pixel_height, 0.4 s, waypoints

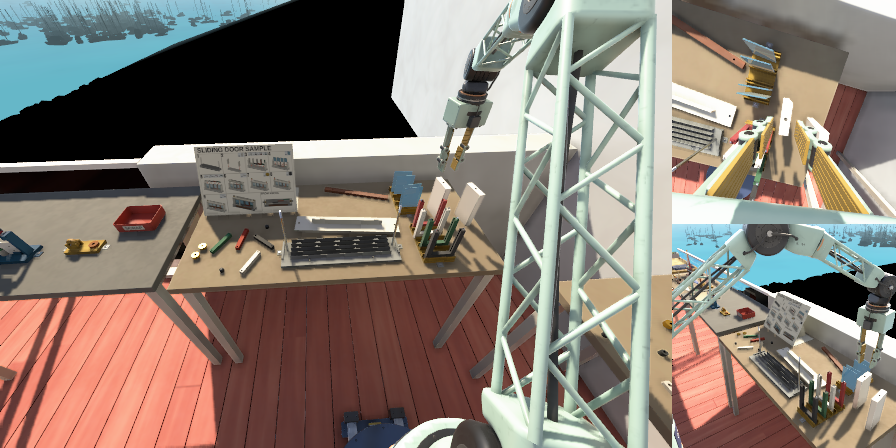R 444 526 893, 0 100 0, 98 0 20, 44. Base. Camera 783, 0 69 72, 100 0 0

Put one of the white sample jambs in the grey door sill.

R442182165
